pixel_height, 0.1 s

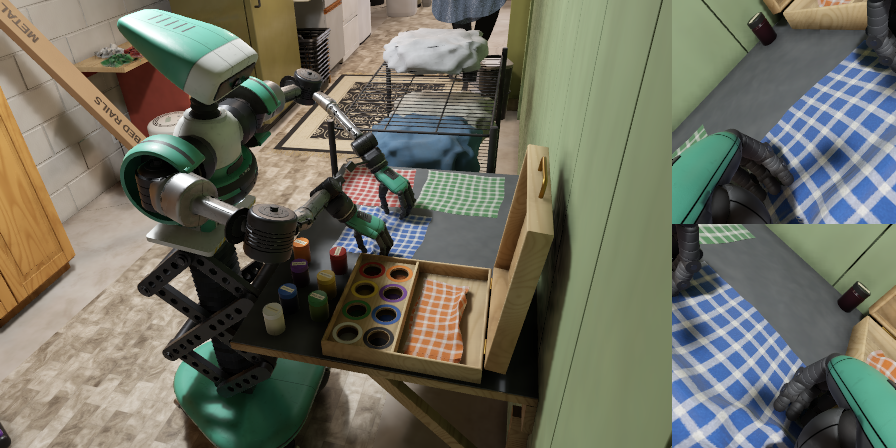R 35 821 1119, 3 100 4, 99 -2 -15, 32, tips 15 24 124, 21 71 125, 4 70 125, -13 71 122, -28 73 109. L 109 821 1297, 1 100 -5, -80 4 60, 37, tips 14 -21 124, 21 -73 126, 4 -73 125, -13 -73 121, -28 -75 110. Base. Camera 837, -4 55 84, 100 8 0

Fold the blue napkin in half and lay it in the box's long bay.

R372250012500500500501t501498500i500500500r500500500l500500500 L394213012500500500494t501495499i500504499m500502500r500504500l500503500 B500500500
